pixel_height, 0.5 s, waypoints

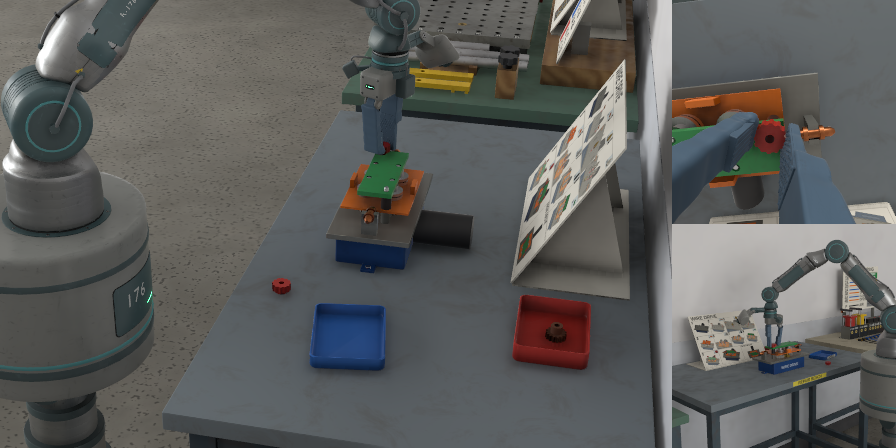R 104 798 1846, 0 100 1, 58 -1 81, 27. Base. Camera 941, 1 46 89, 100 -2 0

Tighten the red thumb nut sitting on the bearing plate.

R387143144498560500473 B500500500
